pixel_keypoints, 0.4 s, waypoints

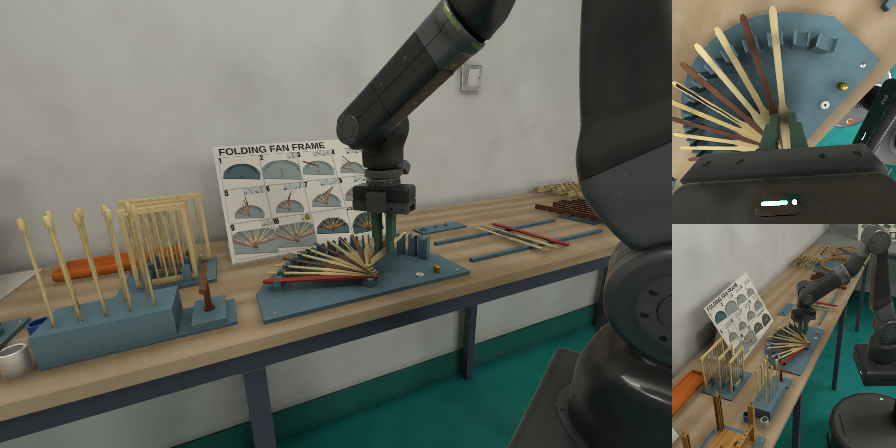R 96 43 621, 6 96 28, 86 10 -51, 13. Base. Camera 266, -6 -96 -27

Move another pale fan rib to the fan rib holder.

R545417487540508485553510489 B500499500
